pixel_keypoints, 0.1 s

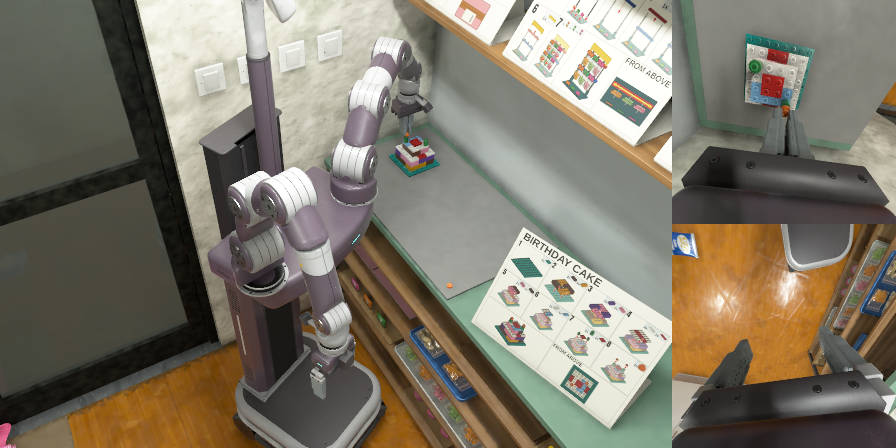R -5 346 1450, 2 71 70, 60 -57 56, 94. L 234 -318 2134, 2 71 70, -87 36 -34, 8. Base. Camera 2231, -2 -71 -70

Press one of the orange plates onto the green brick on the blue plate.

R496679500 L570315502566361503570358501 B500500500
